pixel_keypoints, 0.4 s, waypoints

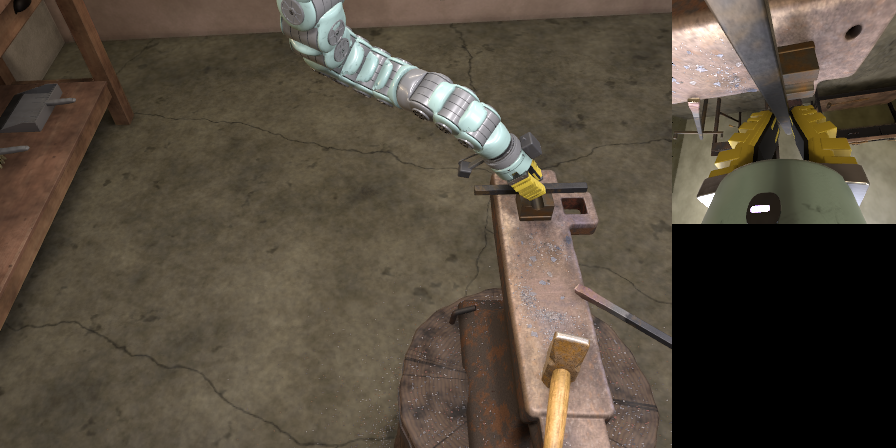R 372 -76 1119, 70 49 52, 6 -76 64, 11. Camera 1735, -9 -64 -76

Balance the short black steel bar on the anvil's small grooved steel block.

R667385519702445519700431516
